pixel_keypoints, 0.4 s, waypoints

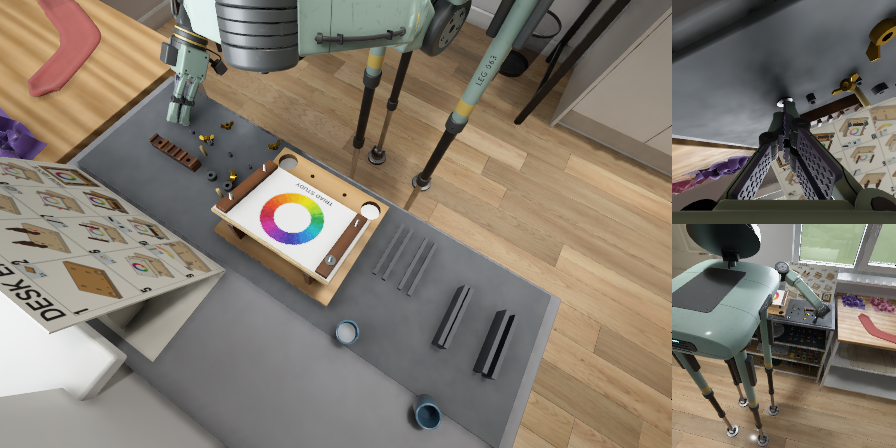R -357 -246 691, -37 85 39, 67 53 -52, 0. Base. Camera 1375, 5 -38 -92

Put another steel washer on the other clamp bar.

R368235528356315528360320528 B500500500
